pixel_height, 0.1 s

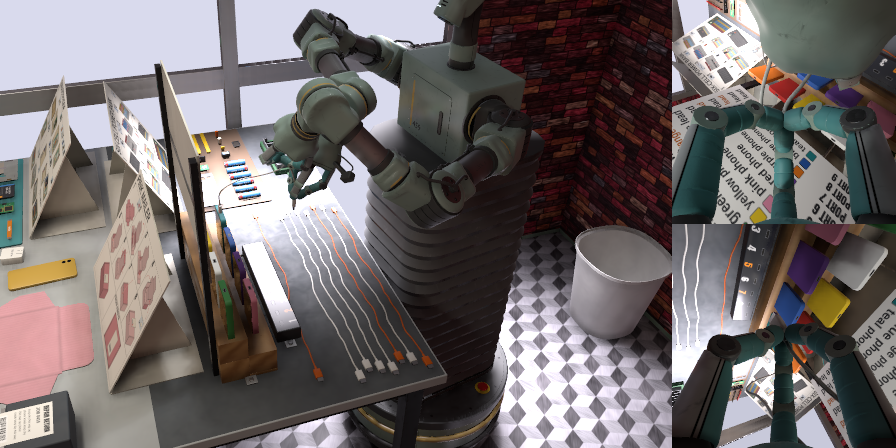R -61 815 1236, -47 88 -7, -86 -48 -16, 4, tips 0 -9 147, 9 5 147, -9 5 148. L -95 715 1205, -37 77 53, 82 54 -21, 0, tips 0 7 133, 7 -4 133, -7 -4 133. Base. Camera 1116, 2 59 81, 100 -3 0

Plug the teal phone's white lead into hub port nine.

R296191301500500500497t500505498i492496496m508496496 L278157401t500491493i489507491m512506491 B500500500
